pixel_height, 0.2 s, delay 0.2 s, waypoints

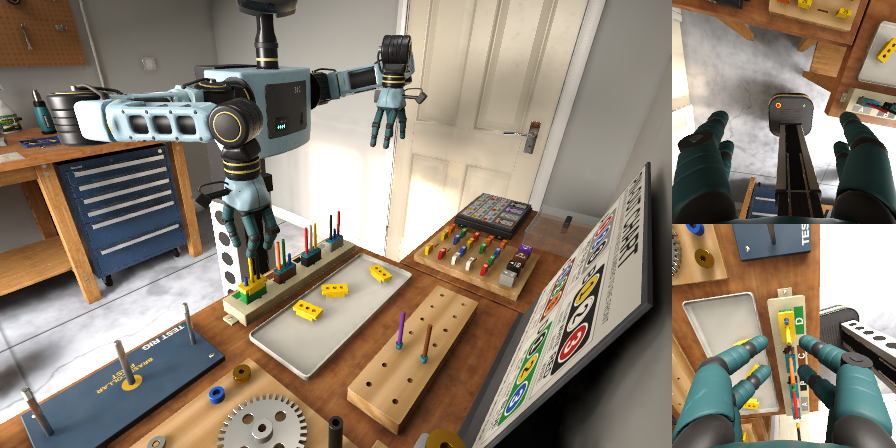R -152 326 556, 1 100 2, -70 -1 71, 31, tips 19 -24 131, 19 23 131, -19 23 131, -19 -23 131. L 151 220 964, 0 100 0, -48 0 -88, 112, tips 19 66 131, 19 -66 131, -19 -66 131, -19 66 131. Base. Camera 482, 1 46 89, 100 -2 0

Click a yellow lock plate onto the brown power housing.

R277242164499574501502t500499500i500502500m500501500r500498500 L388137262 B500500500
